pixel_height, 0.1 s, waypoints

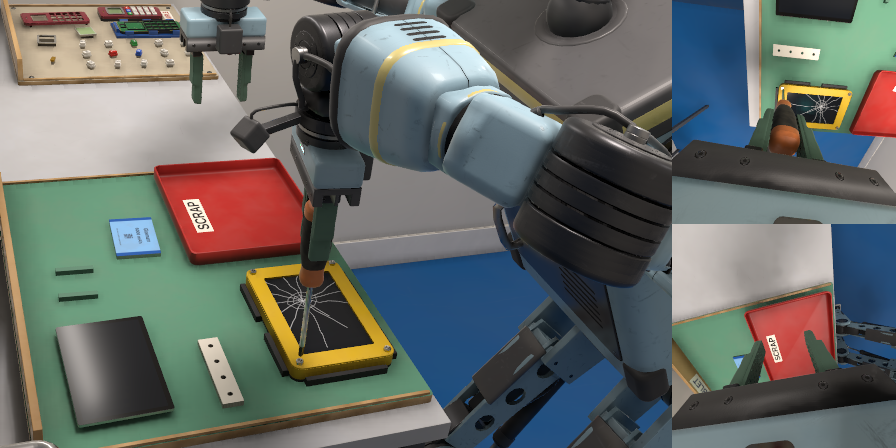R -101 543 1230, 1 100 2, 93 -2 36, 56. L 42 506 806, 1 100 2, -24 -2 97, 29. Base. Camera 708, 7 52 85, 99 -13 0

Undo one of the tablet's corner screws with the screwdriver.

R218091165499500500500 L315237201500534500471 B500500500
